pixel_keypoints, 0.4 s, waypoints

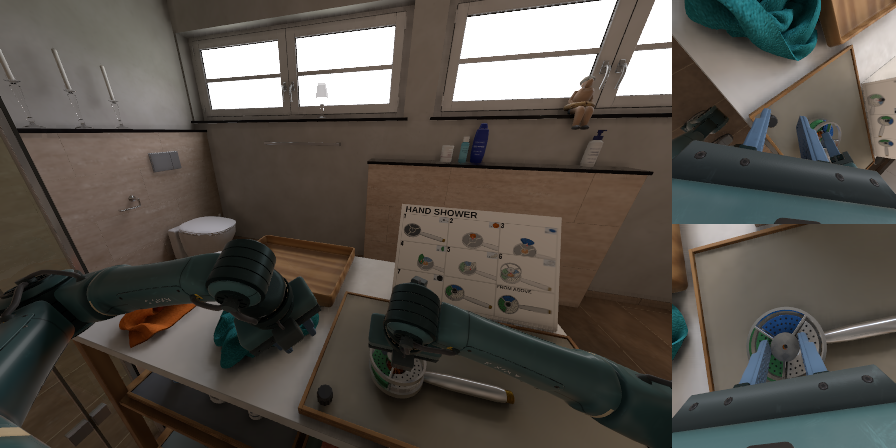R 124 253 448, 11 66 74, 97 10 -24, 39. L -66 201 399, 19 70 69, 83 -49 28, 37. Base. Camera 482, 0 -92 -38

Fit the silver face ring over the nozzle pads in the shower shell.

R567665505547686503574695506 L437622499476652500448682500 B500500500
